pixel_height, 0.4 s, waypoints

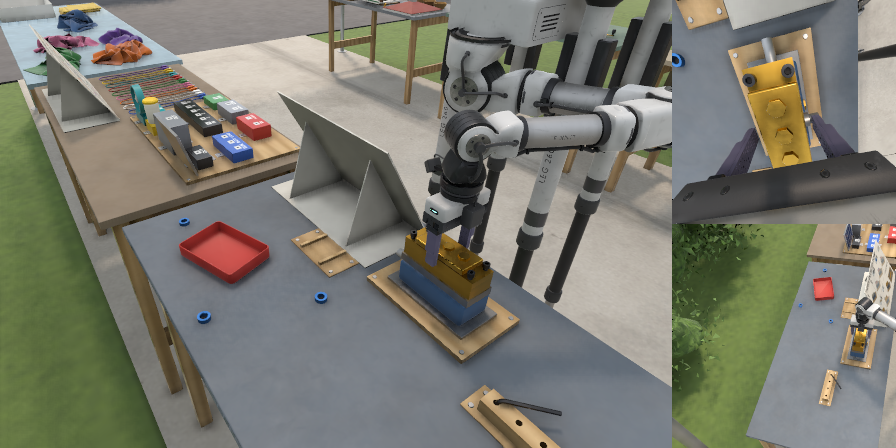R 206 508 635, 0 100 0, 82 0 58, 75. Base. Camera 639, 0 58 82, 100 0 0

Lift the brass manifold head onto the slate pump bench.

R447249131500500499460 B500500500
